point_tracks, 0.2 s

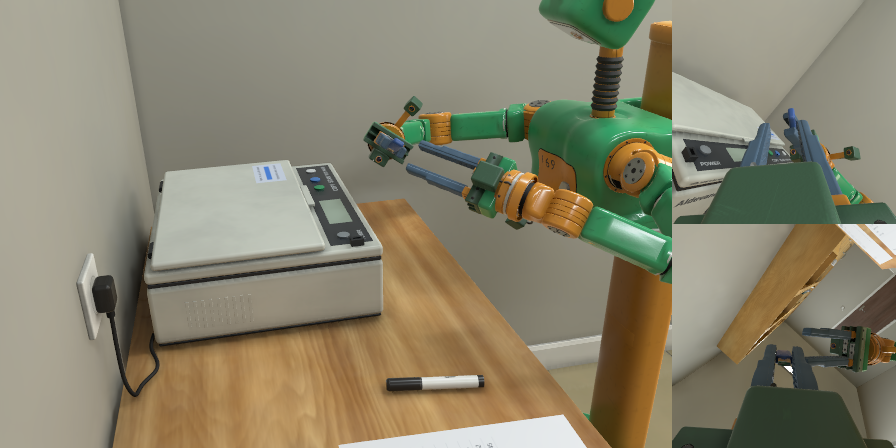R 91 -122 1008, -1 19 -98, 85 51 9, 17. L 129 -99 956, -80 -37 48, 49 -86 15, 30. Camera 571, -4 -91 -40
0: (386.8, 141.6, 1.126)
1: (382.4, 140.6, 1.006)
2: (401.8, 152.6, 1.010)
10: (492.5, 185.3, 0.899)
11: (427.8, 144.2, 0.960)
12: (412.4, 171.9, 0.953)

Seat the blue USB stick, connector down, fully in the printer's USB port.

0: (386.7, 141.7, 1.125)
1: (386.7, 143.4, 1.007)
2: (397.3, 149.9, 1.009)
10: (488.2, 180.7, 0.904)
11: (424.0, 140.4, 0.965)
12: (408.7, 167.9, 0.958)
